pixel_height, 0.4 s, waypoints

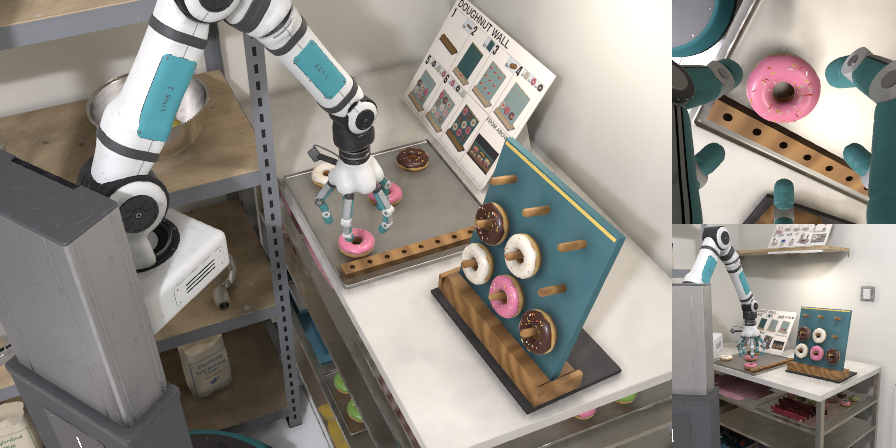R 9 1052 1220, 2 100 0, 100 -2 2, 100, tips 0 -58 147, 55 -18 147, 34 47 147, -34 47 147, -55 -18 147. Base. Camera 1146, -2 66 75, 100 3 0

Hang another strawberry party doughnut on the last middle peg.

R355221076500501503501t500500500i500500500m500501500r500500500l500500500 B500500500
